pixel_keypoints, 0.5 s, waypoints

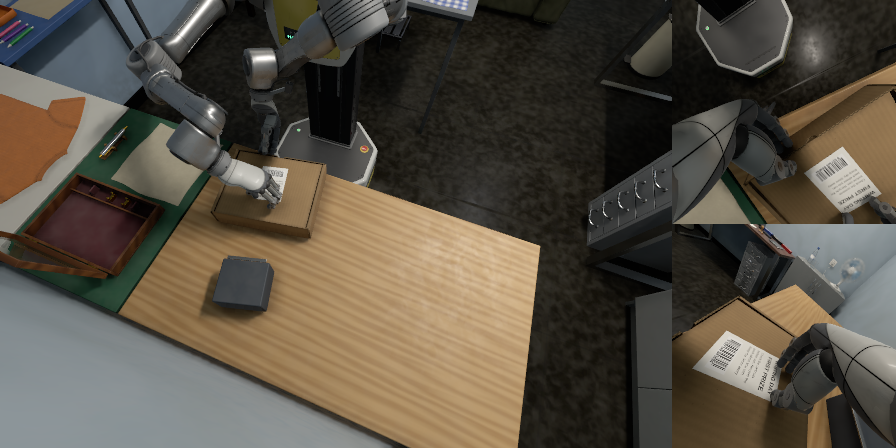R -199 -78 841, 5 44 90, 97 19 -15, 36, tips 14 25 134, 25 77 135, 6 77 135, -11 77 131. L -208 -221 923, -17 98 10, -9 8 -99, 20, tips 16 -33 134, 25 -69 135, 6 -69 135, -11 -70 131. Base. Camera 812, 1 -43 -90

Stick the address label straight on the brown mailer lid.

R414417500417454501438459499t499498500i500500500m500500500r500501500 L438330493430389497435391506t500503500i500496500m500497500r500497500 B500500500
